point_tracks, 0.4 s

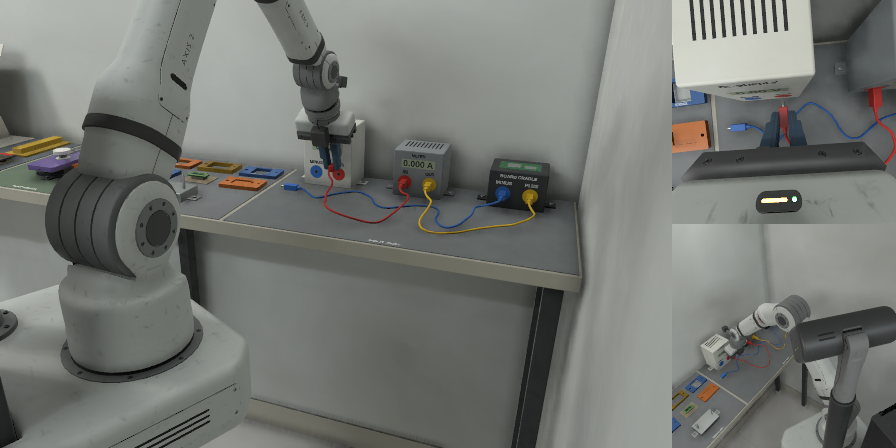R -8 -128 1192, 13 69 71, 94 14 -31, 12. Base. Camera 399, 1 -93 -38
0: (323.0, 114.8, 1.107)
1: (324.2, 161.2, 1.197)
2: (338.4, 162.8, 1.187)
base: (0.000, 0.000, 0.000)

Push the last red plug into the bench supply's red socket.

0: (324.4, 125.8, 1.119)
1: (328.1, 171.1, 1.207)
2: (336.9, 172.2, 1.201)
